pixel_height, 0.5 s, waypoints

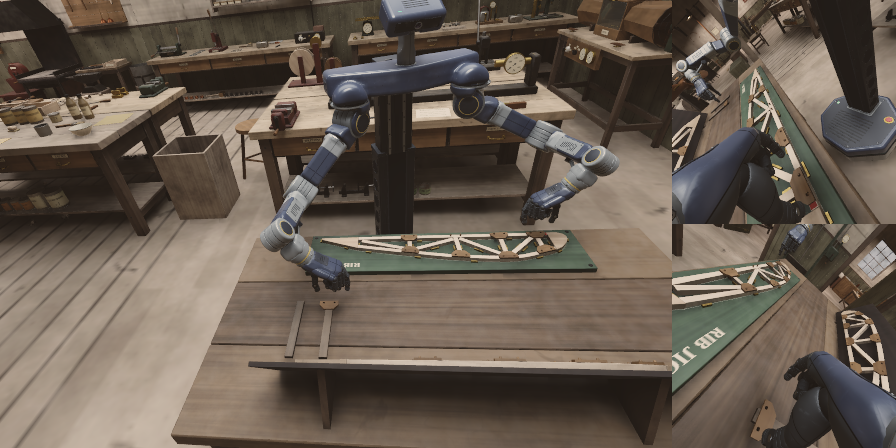R -88 734 720, 1 100 0, 100 -1 -7, 48, tips 15 4 124, 15 90 126, 7 44 74, -10 40 66, -22 39 60. L 578 717 934, 0 100 0, 99 0 -11, 43, tips 15 -7 124, 15 -87 125, 6 -43 74, -10 -41 66, -22 -39 59. Base. Camera 807, -6 58 81, 99 10 0

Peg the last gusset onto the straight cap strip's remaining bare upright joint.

R327294047500500501501t500500500i500500500m500500500r500500500l500500500 L537219089500500500499t500500500i500500500m500500499r500500500l500500500 B500500500
